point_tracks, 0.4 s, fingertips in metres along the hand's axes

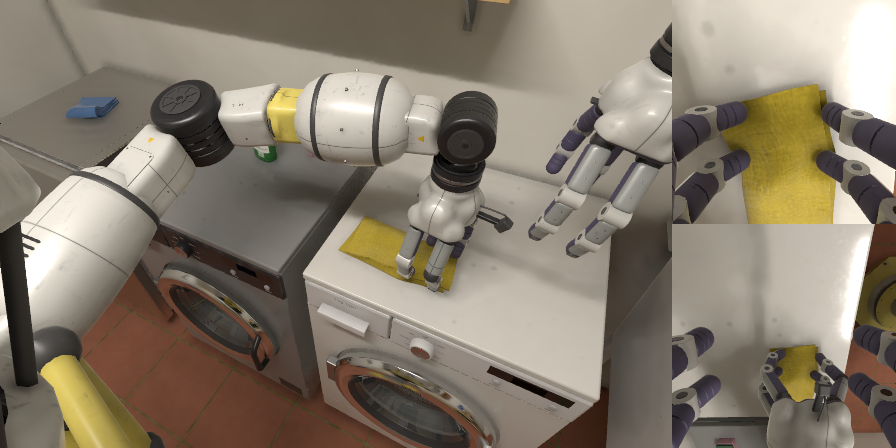R 382 -39 642, -12 62 78, -47 65 -59, 149, tips 29 -87 234, 29 87 235, -29 88 235, -29 -88 234. L 212 77 843, 3 66 75, -60 61 -52, 78, tips 30 52 235, 29 -52 234, -29 -52 235, -29 51 234. Camera 704, -4 -69 -73
0: (615.5, 143.4, 0.549)
1: (571.6, 170.3, 0.692)
2: (559.4, 233.9, 0.592)
3 thumb: (0.029, -0.087, 0.234)
4 index: (0.029, 0.087, 0.235)
5 middle: (-0.029, 0.088, 0.235)
6 ring: (-0.029, -0.088, 0.234)
10: (442.0, 221.8, 0.753)
11: (421.5, 273.8, 0.817)
12: (442.7, 244.2, 0.868)
13 thumb: (0.030, 0.052, 0.235)
14 index: (0.029, -0.052, 0.234)
15 middle: (-0.029, -0.052, 0.235)
16 ring: (-0.029, 0.051, 0.234)

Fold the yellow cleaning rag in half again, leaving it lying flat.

0: (615.5, 143.4, 0.549)
1: (571.6, 170.3, 0.693)
2: (559.4, 234.0, 0.592)
3 thumb: (0.029, -0.088, 0.235)
4 index: (0.029, 0.088, 0.235)
6 ring: (-0.029, -0.087, 0.235)
10: (441.9, 222.1, 0.753)
11: (418.2, 278.6, 0.811)
12: (445.4, 240.5, 0.875)
13 thumb: (0.030, 0.063, 0.235)
14 index: (0.029, -0.069, 0.234)
15 middle: (-0.029, -0.063, 0.234)
16 ring: (-0.029, 0.069, 0.234)
